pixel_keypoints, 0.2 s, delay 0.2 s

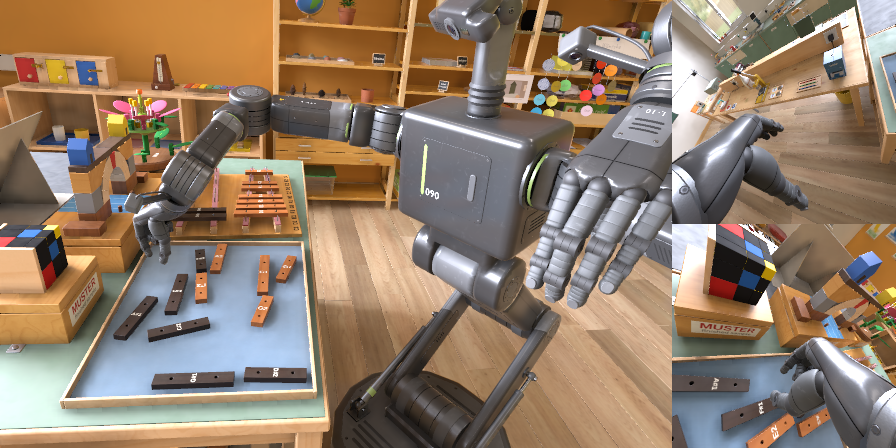R -374 63 899, -6 89 44, -85 -28 45, 17, tips 15 24 125, 15 70 126, 6 44 74, -10 40 66, -21 39 59. L 213 30 387, -6 90 44, 76 -24 60, 96, tips 15 12 123, 21 -106 124, 4 -106 125, -13 -107 122, -28 -104 102. Base. Camera 586, 7 -90 -44

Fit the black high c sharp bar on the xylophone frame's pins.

R322493429332581430326570437t500500500i500499500m500500500r500500500l500500500 L784351500 B500500500
